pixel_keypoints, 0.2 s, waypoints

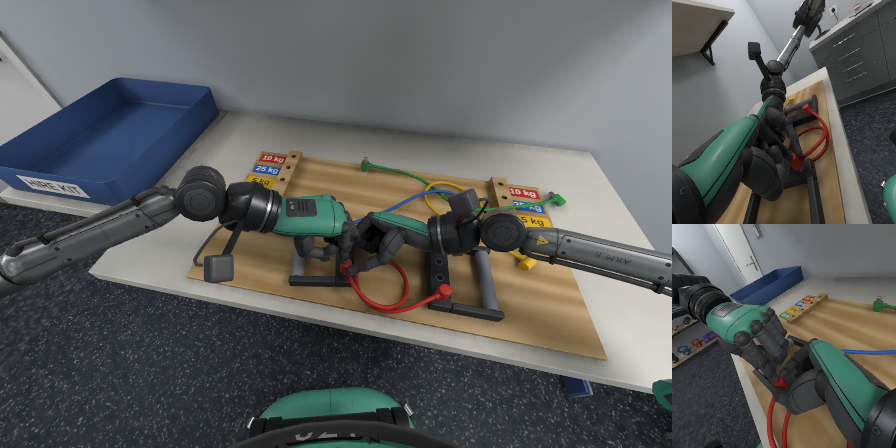R 22 61 428, -72 67 18, -46 -66 60, 6, tips 16 32 124, 16 61 125, 7 45 63, -10 43 56, -22 41 51. L 10 54 417, 35 60 72, -92 35 16, 0, tips 21 -44 80, 18 -47 124, 6 -44 74, -10 -40 67, -23 -39 60. Base. Camera 437, 1 -62 -79

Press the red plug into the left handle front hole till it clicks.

R567483508515562512510549504t499511497i502490497m500500500r500500500l500500500 L474482518t500500501i500499500m500500500r500501500l500500500 B500500500
